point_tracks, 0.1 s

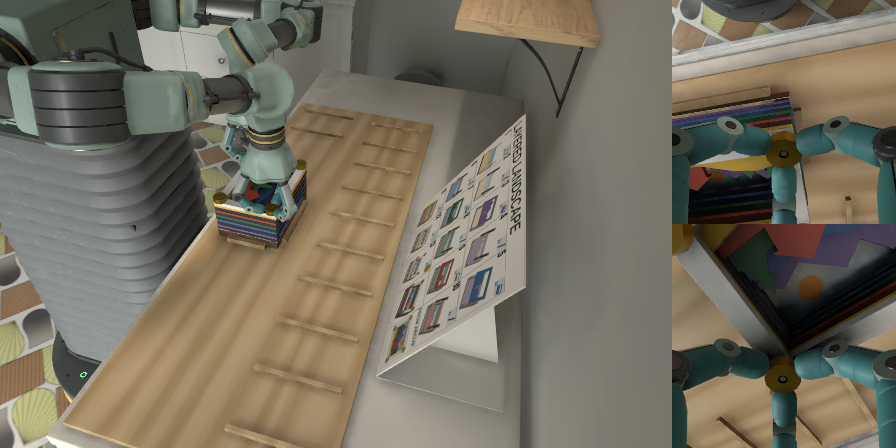R -118 -24 904, -3 75 66, 98 -9 15, 22, tips 0 -20 133, 16 8 133, -16 10 133. L -174 -142 1035, -3 75 66, -5 -66 75, 21, tips 0 18 133, 16 -10 133, -16 -9 133. Base. Camera 1499, 3 -75 -66
0: (267.4, 155.2, 0.825)
1: (259.7, 211.1, 0.901)
2: (282.6, 209.1, 0.907)
3: (0.000, -0.020, 0.133)
4: (0.016, 0.008, 0.133)
5: (-0.016, 0.010, 0.133)
10: (247.8, 103.8, 0.956)
11: (253.5, 150.3, 1.051)
12: (252.1, 161.1, 1.020)
13: (0.000, 0.018, 0.133)
14: (0.016, -0.010, 0.133)
15: (-0.016, -0.009, 0.133)
base: (0.000, 0.000, 0.000)

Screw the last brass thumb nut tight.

0: (267.4, 155.4, 0.825)
1: (265.5, 208.3, 0.908)
2: (276.7, 212.5, 0.900)
3: (0.000, -0.012, 0.128)
4: (0.006, 0.003, 0.125)
5: (-0.005, 0.003, 0.125)
10: (248.2, 103.9, 0.956)
11: (256.5, 153.1, 1.043)
12: (249.5, 158.3, 1.028)
13: (0.000, 0.009, 0.126)
14: (0.001, -0.001, 0.122)
15: (-0.002, -0.001, 0.122)
